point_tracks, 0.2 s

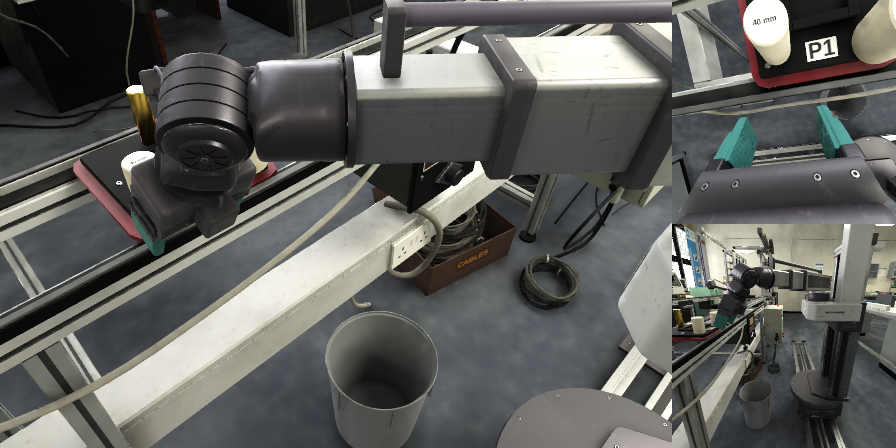R -154 -8 517, -33 39 86, 74 -46 50, 74. Camera 1206, 0 -73 -69
0: (198.1, 156.9, 0.414)
1: (144.7, 236.5, 0.494)
2: (224.9, 195.4, 0.540)

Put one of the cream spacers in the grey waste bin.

0: (201.5, 170.4, 0.422)
1: (147.8, 245.6, 0.502)
2: (226.6, 204.3, 0.549)
